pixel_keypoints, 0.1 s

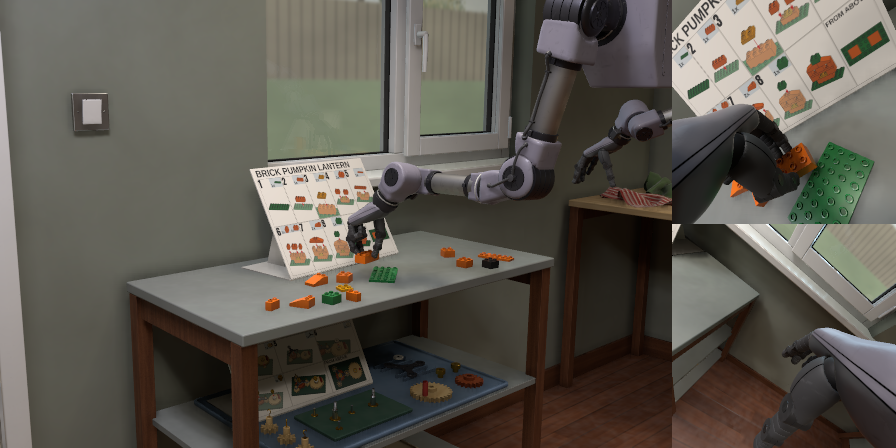R 763 -126 2215, 0 98 18, -64 -14 75, 96, tips 15 -12 123, 26 105 124, 5 106 125, -16 106 122, -40 102 103. L 79 70 1893, 0 98 18, 81 11 -58, 26, tips 15 -26 124, 22 -67 125, 5 -67 125, -12 -43 56, -28 -40 51. Base. Camera 477, 0 -98 -18

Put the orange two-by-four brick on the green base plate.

L535470499540540502530539496t502474491i499514496m500512496r500501500l500500500 B500500500
